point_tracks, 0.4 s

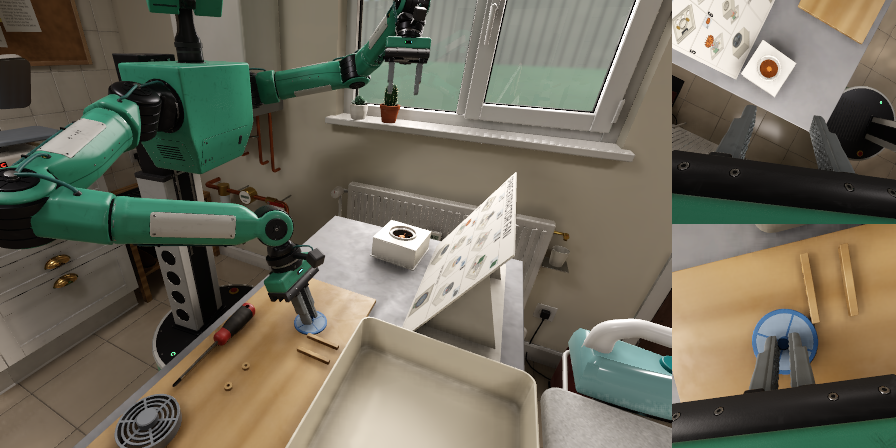R -57 190 692, 31 90 31, -47 42 -78, 11. L 175 -352 867, -8 99 11, -99 -10 11, 56. Base. Camera 525, 3 -88 -47
0: (287.2, 264.6, 0.655)
1: (311.6, 309.6, 0.704)
2: (303.7, 319.1, 0.680)
10: (407.2, 39.7, 0.854)
11: (387.6, 87.4, 0.872)
12: (417.0, 88.8, 0.863)
base: (0.000, 0.000, 0.000)

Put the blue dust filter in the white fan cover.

0: (287.6, 249.7, 0.641)
1: (310.9, 298.4, 0.685)
2: (305.7, 304.4, 0.670)
10: (407.1, 39.7, 0.854)
11: (387.6, 87.3, 0.871)
12: (416.9, 88.8, 0.863)
